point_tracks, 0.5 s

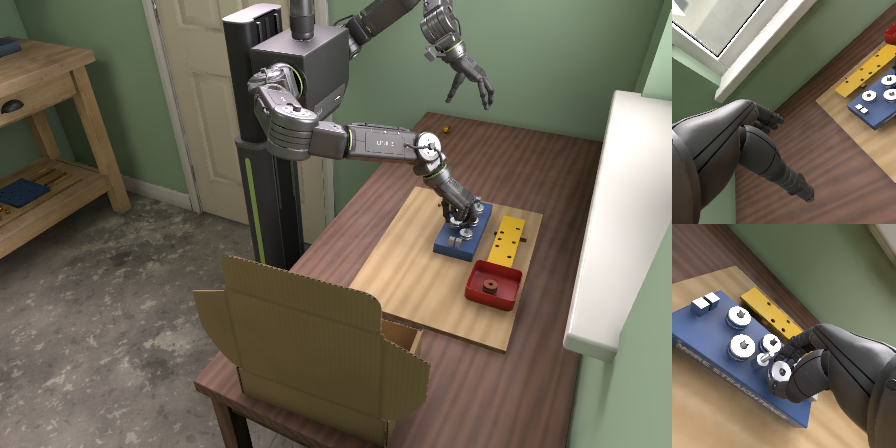R 284 -8 1186, 3 80 60, 90 24 -37, 22, tips 12 21 104, 20 55 105, 4 57 105, -8 36 47, -18 35 43. L 336 -310 1284, 3 80 60, -90 -24 37, 81, tips 13 10 103, 18 -89 104, 3 -90 105, -11 -90 102, -24 -88 86. Base. Camera 770, -3 -80 -60
0: (461.7, 176.2, 1.114)
1: (446.8, 217.6, 1.194)
2: (464.3, 221.9, 1.178)
3: (0.012, 0.021, 0.104)
4: (0.020, 0.055, 0.105)
5: (0.004, 0.057, 0.105)
6: (-0.008, 0.036, 0.047)
7: (-0.018, 0.035, 0.043)
10: (473.0, 54.3, 1.212)
11: (447.4, 98.4, 1.302)
12: (486.6, 104.5, 1.265)
13: (0.013, 0.010, 0.103)
14: (0.018, -0.089, 0.104)
15: (0.003, -0.090, 0.105)
16: (-0.011, -0.090, 0.102)
17: (-0.024, -0.088, 0.086)
base: (0.000, 0.000, 0.000)

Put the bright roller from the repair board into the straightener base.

0: (461.4, 178.2, 1.117)
1: (445.9, 219.2, 1.197)
2: (464.8, 223.8, 1.180)
3: (0.012, 0.020, 0.105)
4: (0.020, 0.057, 0.106)
5: (0.004, 0.059, 0.105)
6: (-0.008, 0.036, 0.046)
7: (-0.018, 0.034, 0.043)
10: (472.9, 54.2, 1.212)
11: (447.3, 98.4, 1.302)
12: (486.5, 104.5, 1.265)
